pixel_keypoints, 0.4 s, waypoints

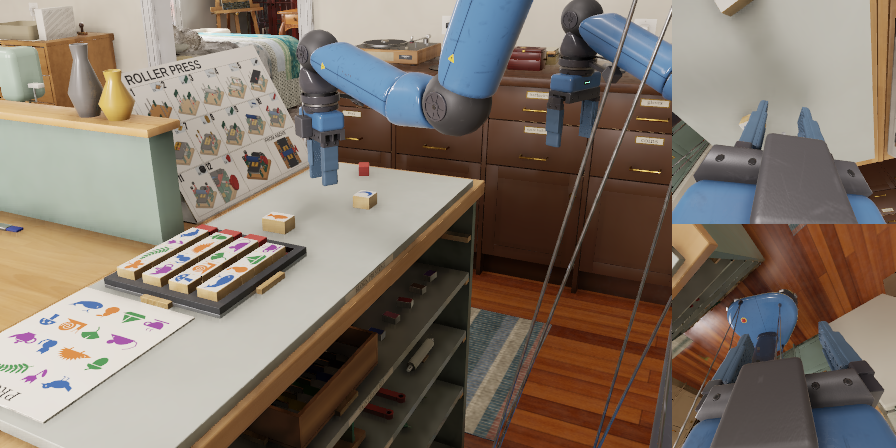R 464 -175 1348, 3 93 37, 81 -24 54, 94. L -23 -92 1266, 3 93 37, -44 -32 84, 45. Base. Camera 456, -3 -93 -37

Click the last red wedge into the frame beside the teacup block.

R738276500713374500749360500 L518306598518387595521400595 B500500500
